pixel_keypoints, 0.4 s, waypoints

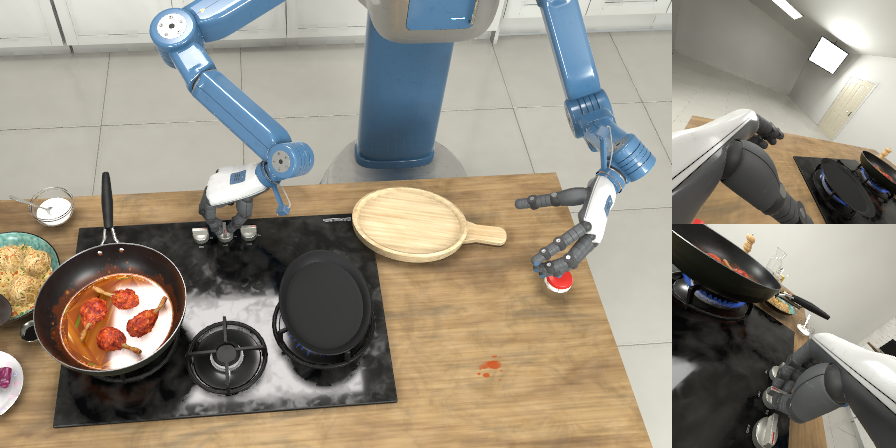R -271 4 1876, -20 60 78, -98 -13 -15, 7, tips 22 52 177, 33 78 178, 9 82 179, -14 58 87, -30 57 79. L 418 16 1647, -91 32 28, -7 -75 66, 136, tips 21 15 175, 30 -148 177, 6 -149 178, -18 -150 173, -40 -147 146. Camera 1549, 3 -60 -80

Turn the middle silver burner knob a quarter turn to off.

R393456502392503502384501502t500500499i500503500m500501499r500500503l500500502 L748482500685470500702551500
